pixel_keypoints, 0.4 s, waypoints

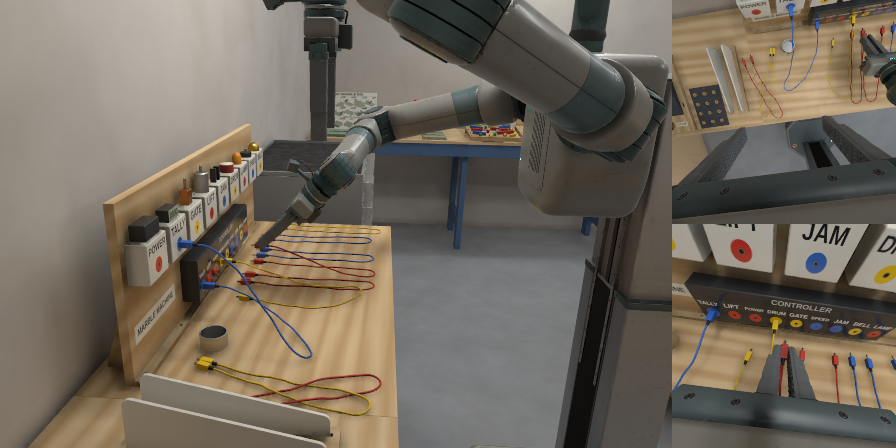R -178 43 1327, -71 64 29, 10 -32 94, 12. L -20 -160 885, -1 95 31, 8 -31 95, 128. Base. Camera 583, 1 -95 -31

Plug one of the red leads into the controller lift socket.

R450509427413560432415555424 L487239500 B500500500
